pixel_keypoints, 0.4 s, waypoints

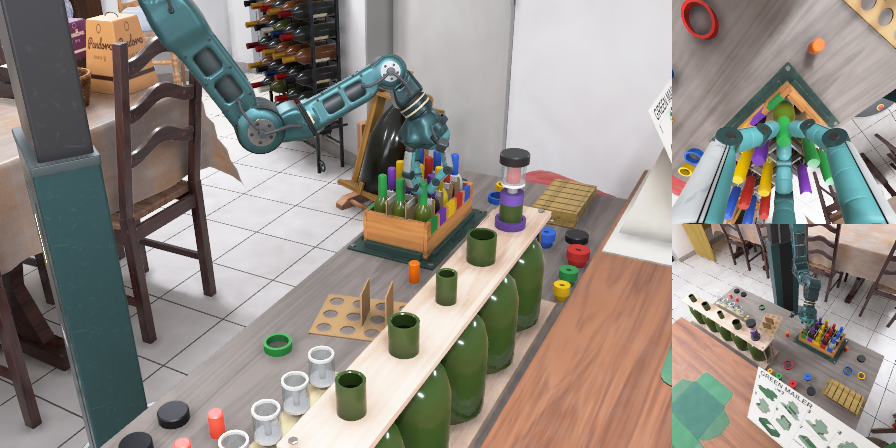R 175 -76 1492, 4 89 45, -97 -8 24, 12, tips 0 -15 152, 12 7 152, -12 7 152. Base. Camera 751, -4 -90 -44

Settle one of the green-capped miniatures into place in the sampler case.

R586354499590439500580439498t500516492i480488487m519489488 B500500500
